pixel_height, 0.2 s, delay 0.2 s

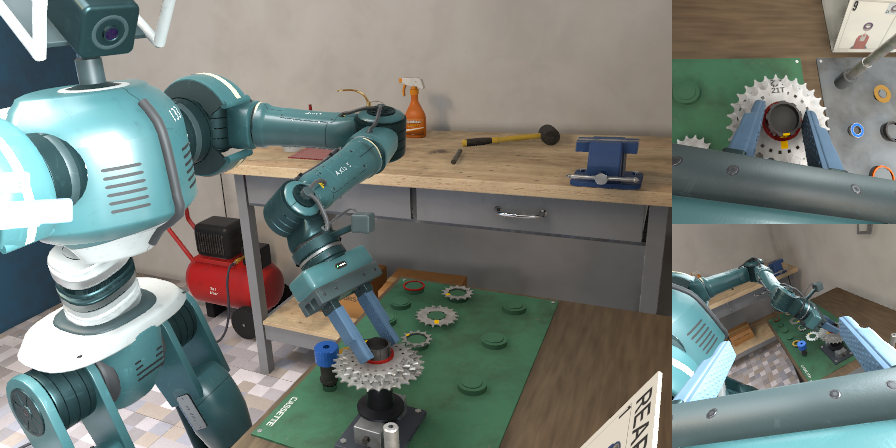R -297 146 554, 73 19 66, 66 6 -75, 110. L 20 403 673, 47 74 -48, -71 -1 -71, 39. Base. Camera 536, -3 33 94, 100 7 0

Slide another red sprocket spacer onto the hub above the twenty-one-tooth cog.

L375345130500500500516 B500500500
